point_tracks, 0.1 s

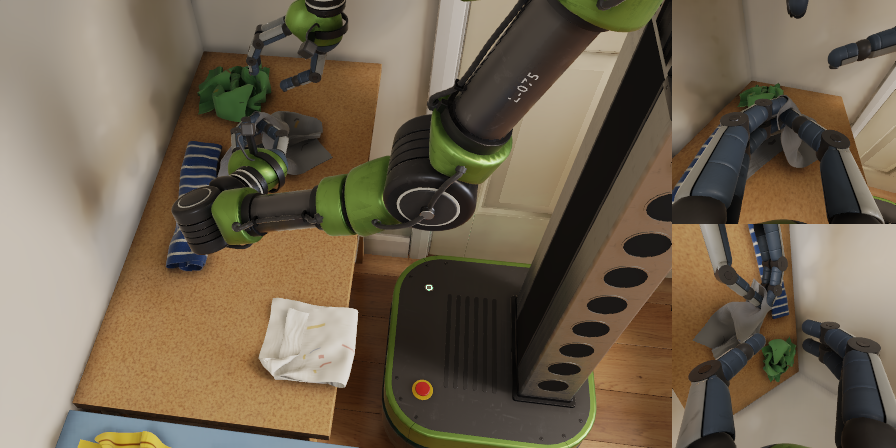R -101 -240 1030, -62 49 61, -78 -44 -44, 40, tips 0 -29 145, 12 28 146, -12 28 146. L -126 -161 1069, -7 -68 73, 100 -6 3, 0, tips 0 4 145, 12 -4 148, -12 -4 147. Base. Camera 1697, -3 -57 -82
0: (316.9, 20.2, 0.956)
1: (286.7, 82.0, 1.043)
2: (255.5, 61.4, 1.016)
3: (0.000, -0.029, 0.145)
4: (0.012, 0.028, 0.146)
5: (-0.012, 0.028, 0.146)
10: (256.9, 170.2, 0.981)
11: (264.6, 124.9, 1.069)
12: (252.5, 125.6, 1.068)
13: (0.000, 0.004, 0.145)
14: (0.012, -0.004, 0.148)
15: (-0.012, -0.004, 0.147)
base: (0.000, 0.000, 0.000)

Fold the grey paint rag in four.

0: (321.5, 10.9, 0.968)
1: (293.1, 77.6, 1.048)
2: (261.6, 56.9, 1.025)
3: (0.000, -0.030, 0.145)
10: (256.9, 167.4, 0.961)
11: (262.1, 125.6, 1.054)
12: (249.7, 125.5, 1.051)
13: (0.000, -0.018, 0.132)
14: (0.012, 0.015, 0.137)
15: (-0.012, 0.014, 0.137)
